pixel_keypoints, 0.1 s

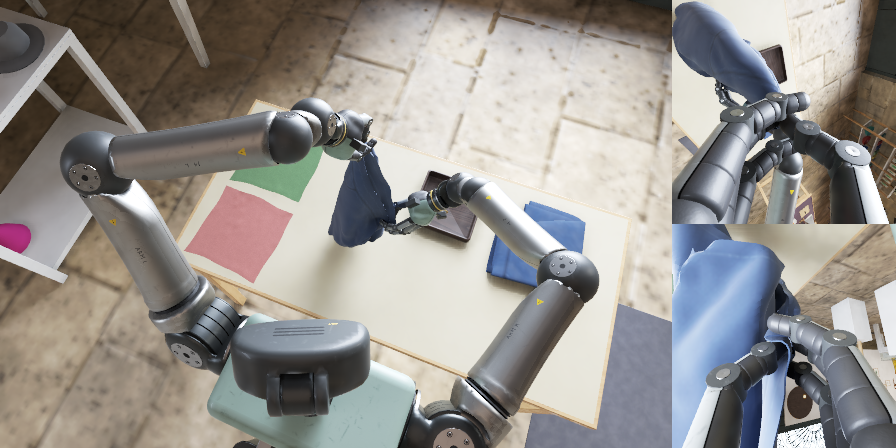R 148 -2 1214, -69 37 63, 14 91 -38, 0, tips 0 -5 146, 23 -4 143, 0 12 149, -23 -2 144. L 52 -173 914, 39 -5 92, 51 -82 -26, 0, tips 0 5 141, 23 12 141, 0 -8 150, -23 12 141. Base. Camera 1443, -3 -38 -93

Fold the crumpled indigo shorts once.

R587472500t500525484i500495498m500479491r500493496 L502363499527369499521381499t500488493i500500500m500521490r500499500 B500500500
